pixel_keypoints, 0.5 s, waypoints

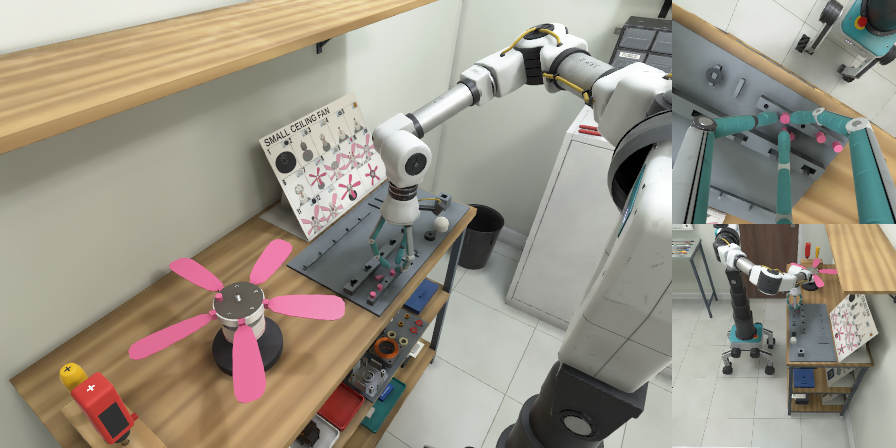R 139 96 995, 0 79 61, -59 50 -64, 19, tips 0 -16 199, 13 8 199, -14 8 200. Base. Camera 1544, 0 -79 -61

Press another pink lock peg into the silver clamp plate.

R560509512559561508553573513t500500500i500500500 B500500500
